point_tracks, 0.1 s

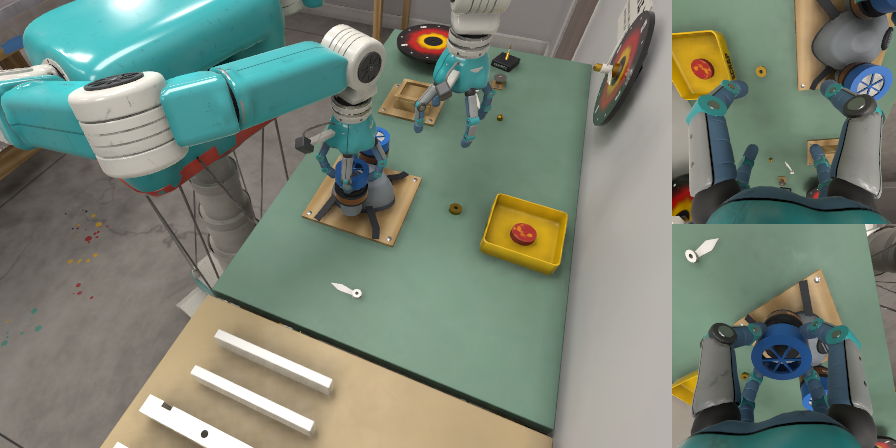R 26 -87 716, 2 64 77, 17 -76 63, 50, tips 0 -33 122, 30 0 122, 0 31 122, -34 0 122. L 195 -178 699, 3 62 78, -96 23 -15, 100, tips 0 57 124, 56 0 123, 0 -56 123, -56 0 123. Base. Camera 1528, -3 -62 -78
0: (350.3, 115.2, 0.624)
1: (346.7, 187.1, 0.694)
2: (352.6, 159.7, 0.739)
3: (0.000, -0.033, 0.122)
4: (0.030, 0.000, 0.122)
5: (0.000, 0.031, 0.122)
6: (-0.034, 0.000, 0.122)
10: (465.0, 51.8, 0.605)
11: (416.7, 125.4, 0.690)
12: (481.6, 112.1, 0.707)
13: (0.000, 0.057, 0.124)
14: (0.056, 0.000, 0.123)
15: (0.000, -0.056, 0.123)
16: (-0.056, 0.000, 0.123)
base: (0.000, 0.000, 0.000)

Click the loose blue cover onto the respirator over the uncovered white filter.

0: (351.7, 116.8, 0.631)
1: (347.5, 185.9, 0.703)
2: (352.1, 165.0, 0.739)
3: (0.000, 0.006, 0.098)
4: (-0.018, 0.000, 0.084)
5: (0.000, -0.018, 0.084)
6: (0.016, 0.000, 0.086)
10: (465.0, 51.8, 0.605)
11: (416.8, 125.4, 0.690)
12: (481.5, 112.1, 0.707)
13: (0.000, 0.056, 0.123)
